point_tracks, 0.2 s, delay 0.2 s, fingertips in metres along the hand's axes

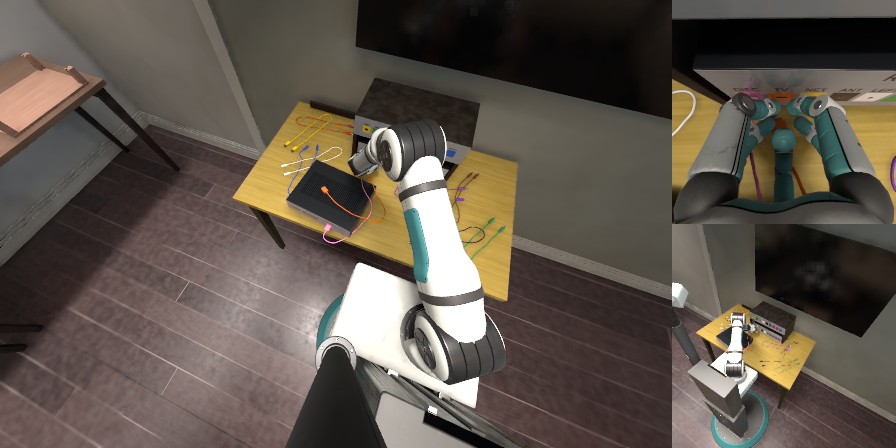R 155 -296 1046, 28 -31 91, 33 92 22, 26, tips 0 -21 146, 19 -7 147, 13 16 146, 12 -17 93, -19 -6 146. Base. Camera 1637, 0 -42 -91
0: (364.2, 161.2, 0.937)
1: (366.9, 154.7, 1.041)
2: (369.7, 164.3, 1.051)
3 thumb: (0.000, -0.021, 0.146)
4 index: (0.019, -0.007, 0.147)
5 middle: (0.013, 0.016, 0.146)
6 ring: (0.012, -0.017, 0.093)
7 little: (-0.019, -0.006, 0.146)
base: (0.000, 0.000, 0.000)

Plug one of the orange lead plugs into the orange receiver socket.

0: (363.9, 160.3, 0.923)
1: (366.5, 154.1, 1.027)
2: (369.4, 163.8, 1.037)
4 index: (0.020, -0.006, 0.147)
5 middle: (0.012, 0.016, 0.147)
6 ring: (0.012, -0.017, 0.094)
